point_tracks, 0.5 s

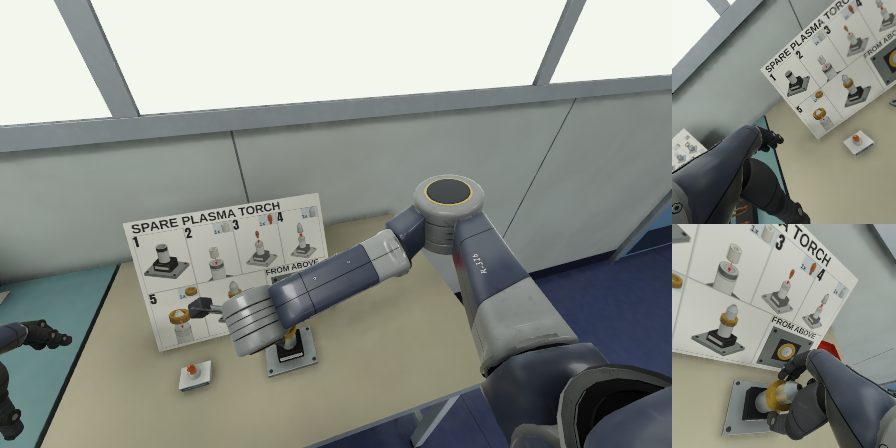R -103 209 552, -2 78 62, 14 -61 78, 46, tips 15 16 124, 24 77 125, 6 77 125, -10 40 66, -22 39 59. L -415 217 374, 0 78 63, 27 60 -75, 96, tips 15 12 123, 21 -106 124, 4 -106 125, -13 -107 122, -28 -104 102. Base. Camera 616, 0 -78 -63
0: (278.2, 287.9, 0.478)
1: (280.0, 340.1, 0.526)
2: (289.0, 310.9, 0.578)
3: (0.015, 0.016, 0.124)
4: (0.024, 0.077, 0.125)
5: (0.006, 0.077, 0.125)
6: (-0.010, 0.040, 0.066)
7: (-0.022, 0.039, 0.059)
10: (-37.0, 333.5, 0.299)
11: (11.2, 427.4, 0.331)
12: (58.4, 339.9, 0.418)
13: (0.015, 0.012, 0.123)
14: (0.021, -0.106, 0.124)
15: (0.004, -0.106, 0.125)
16: (-0.013, -0.107, 0.122)
17: (-0.028, -0.104, 0.102)
base: (0.000, 0.000, 0.000)

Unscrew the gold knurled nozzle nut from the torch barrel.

0: (276.9, 288.9, 0.476)
1: (270.4, 336.3, 0.533)
2: (297.2, 316.1, 0.568)
7: (-0.021, 0.039, 0.059)
10: (-37.1, 333.8, 0.299)
11: (11.1, 427.5, 0.331)
12: (58.3, 340.0, 0.418)
